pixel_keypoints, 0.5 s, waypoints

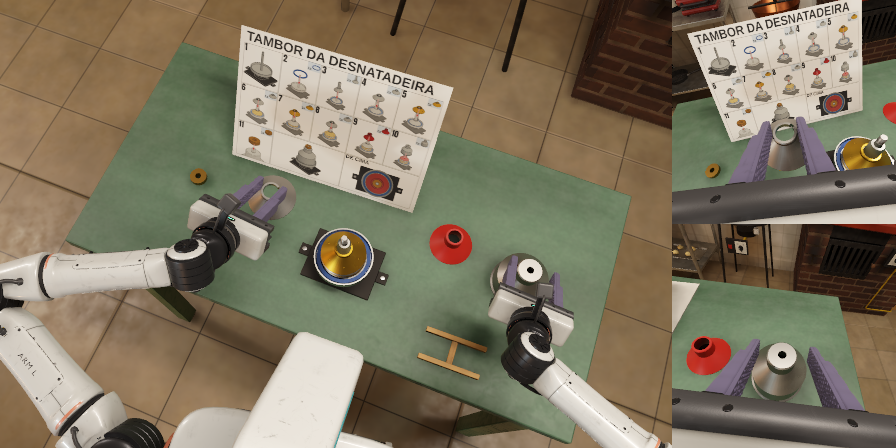R 368 90 1126, 31 -43 85, 91 38 -14, 70. L -120 -62 1084, 35 -47 81, 90 41 -15, 36. Camera 1210, 0 -36 -93

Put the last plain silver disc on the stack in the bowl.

R692623500672556500718585500 L493568483516511490490504485
